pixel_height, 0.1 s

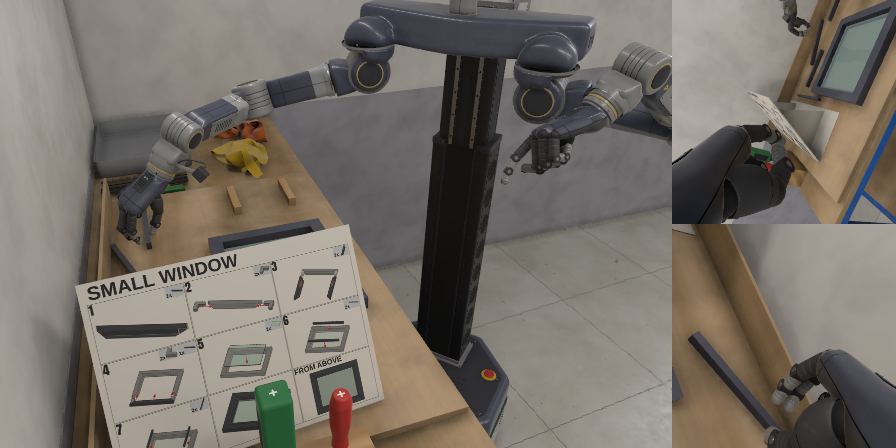R -422 625 1006, -16 98 12, -67 -1 -75, 22, tips 15 28 125, 23 66 125, 6 66 125, -10 40 66, -22 39 59. L 347 418 818, -15 90 -40, 99 14 -5, 0, tips 33 -78 95, 29 -110 121, 6 -40 64, -10 -38 58, -22 -37 54. Base. Camera 749, 0 51 86, 100 1 0

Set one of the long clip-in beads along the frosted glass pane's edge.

R132248092500516498499t500500500i500500501m500500501r500500500l500499500 L544184331500500500500t500500500i500499500m500500501r500500500l500500500
